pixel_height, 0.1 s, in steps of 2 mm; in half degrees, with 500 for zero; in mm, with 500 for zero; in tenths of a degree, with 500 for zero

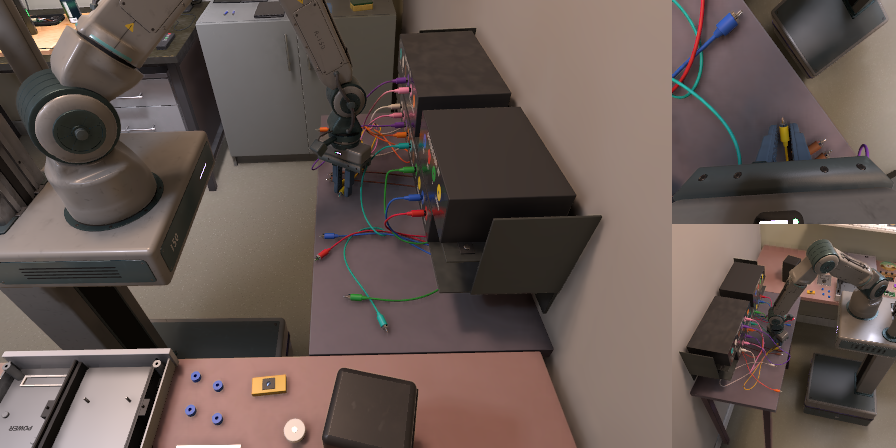R -10 614 736, -6 99 -9, -84 0 55, 17. Base. Camera 1427, -3 70 71, 100 4 0

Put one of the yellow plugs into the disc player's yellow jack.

R343187406 B500500500
